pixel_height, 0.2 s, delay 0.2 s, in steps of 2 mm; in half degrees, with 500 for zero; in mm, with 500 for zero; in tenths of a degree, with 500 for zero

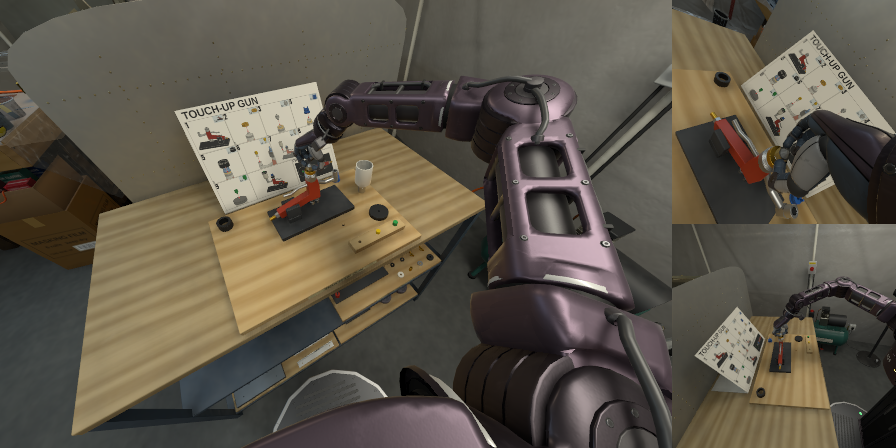R -67 354 478, 1 100 0, -81 1 58, 9, tips 14 24 90, 15 55 91, 5 37 62, -8 34 55, -18 33 49. Base. Camera 1381, 0 77 64, 100 0 0

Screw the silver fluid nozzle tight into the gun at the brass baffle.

R309167514501458501498t500501500i500496500m500500500r500500501l500500501 B500500500
